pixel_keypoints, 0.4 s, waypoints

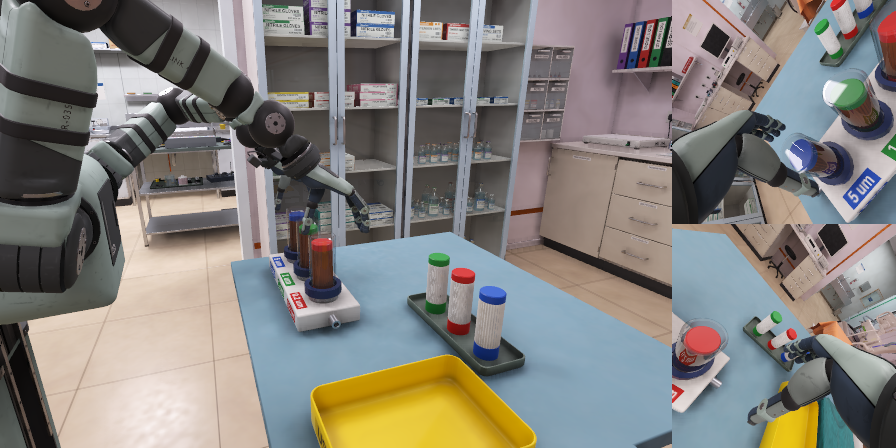R -3 5 680, 1 95 31, 98 -8 20, 81, tips 13 -10 103, 18 89 104, 4 89 106, -10 90 102. L -96 -46 969, 1 95 31, -98 7 -18, 79, tips 13 7 104, 17 -85 105, 3 -85 105, -10 -85 102. Base. Camera 438, -1 -95 -31

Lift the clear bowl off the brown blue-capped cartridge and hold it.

R496399500468507500525500500t500500501i500500499m500500500r500499500 L459420511445492512477489508t499489501i500510500m500511500r500509500 B500500500
